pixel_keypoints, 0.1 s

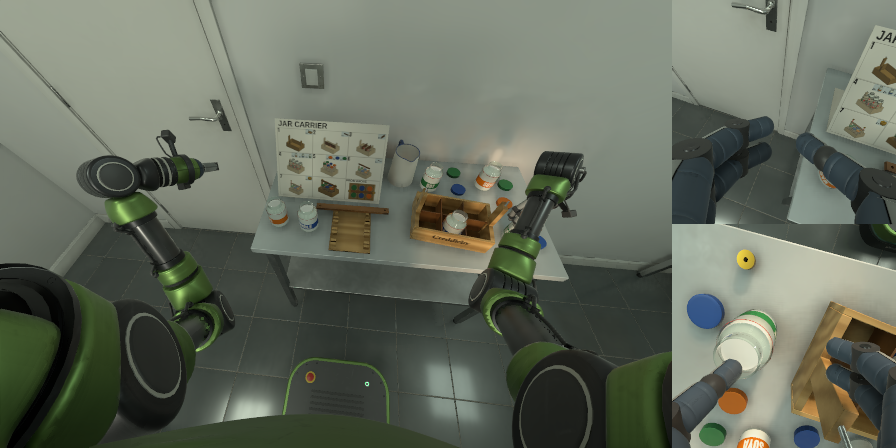R 604 -21 776, 3 57 82, -97 20 -11, 67, tips 0 -43 145, 12 42 147, -12 41 146. L -361 -150 658, -12 -26 96, 99 -13 9, 18, tips 0 18 145, 12 -17 147, -12 -17 147. Base. Head 6 55. Camera 788, 0 -57 -82

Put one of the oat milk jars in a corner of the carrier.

R726446525711482522684488522t500500500i500501500m500500500 L345419502373414501359417501t500500500m500500500 B500500500
